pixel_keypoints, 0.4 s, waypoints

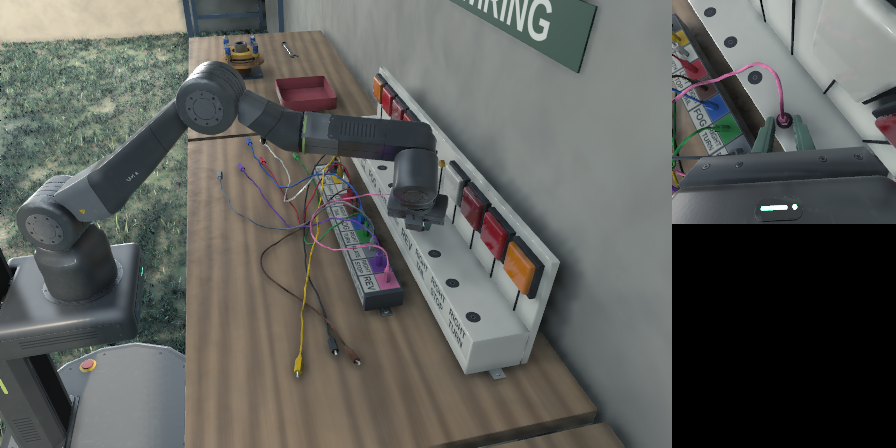R 175 -2 1101, 17 34 92, 95 17 -24, 25. Base. Camera 1520, 0 -82 -58

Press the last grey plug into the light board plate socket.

R578450480570484481591491479
